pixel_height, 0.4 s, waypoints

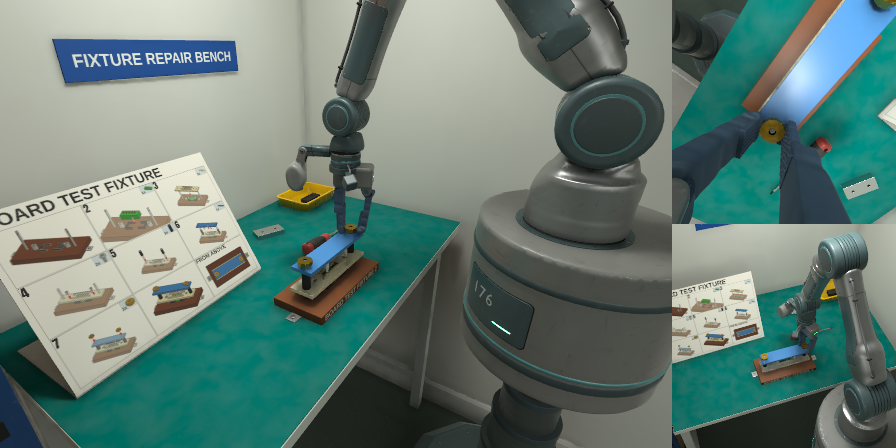R 19 375 770, -1 100 0, -98 -1 19, 28. Base. Camera 483, 0 43 90, 100 0 0

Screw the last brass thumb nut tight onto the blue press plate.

R348224109500608500497 B500500500
